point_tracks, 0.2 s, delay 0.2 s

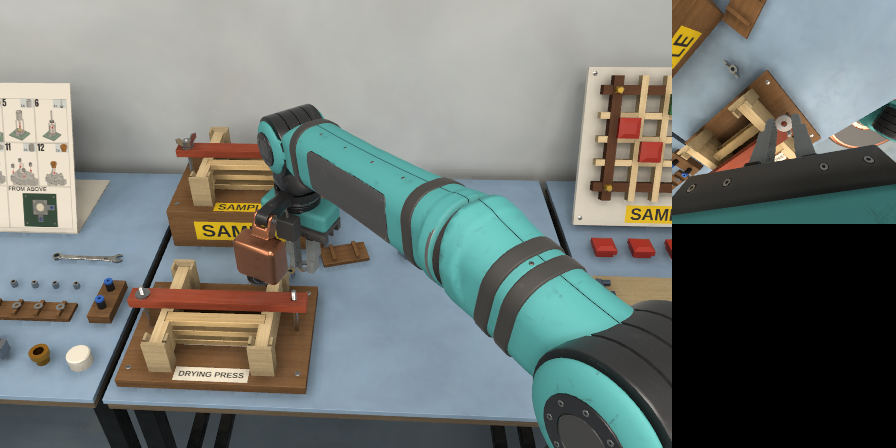R -50 59 982, 3 78 63, 88 28 -39, 22. Camera 802, -2 -78 -63
0: (298.5, 199.7, 0.906)
1: (292.4, 256.1, 0.990)
2: (314.7, 264.1, 0.974)

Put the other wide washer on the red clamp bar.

0: (286.9, 216.5, 0.884)
1: (283.1, 273.6, 0.966)
2: (301.1, 281.0, 0.952)
